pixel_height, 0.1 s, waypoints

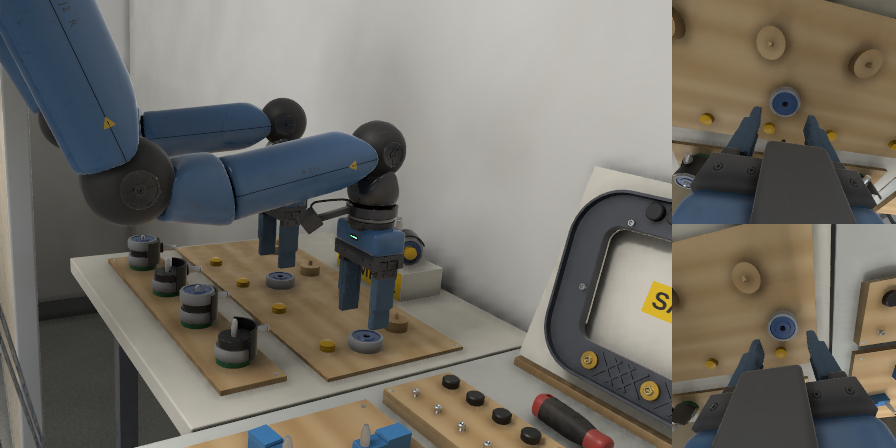R 63 360 872, 0 100 0, 53 0 -85, 62. L -75 360 1093, 0 100 0, 53 0 -85, 62. Base. Camera 417, 2 27 96, 100 -7 0

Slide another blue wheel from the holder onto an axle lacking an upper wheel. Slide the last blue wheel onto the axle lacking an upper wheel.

R361320041500500500500 L275262042500500500500 B500501500
